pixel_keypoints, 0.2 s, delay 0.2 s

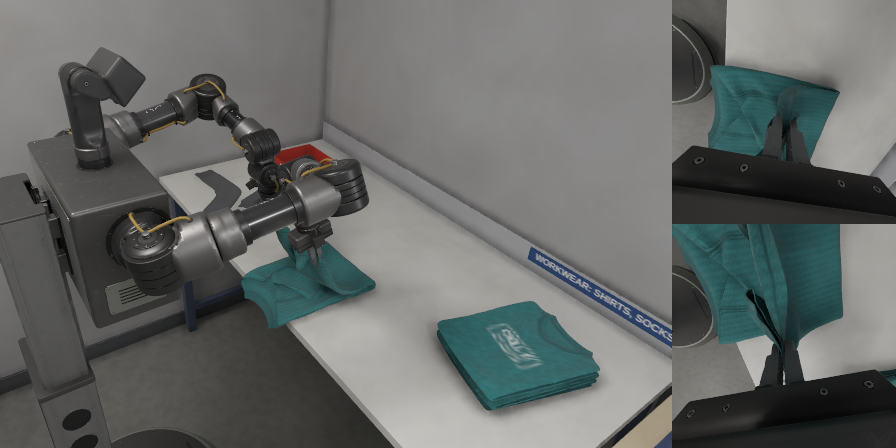R -54 97 1488, 14 75 65, 80 -47 38, 5. L -161 10 1612, 16 74 65, 79 -49 36, 7. Base. Camera 1046, 6 -84 -53

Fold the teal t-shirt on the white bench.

R463516499471564502476559500 L428470499444509501435519500 B500500500
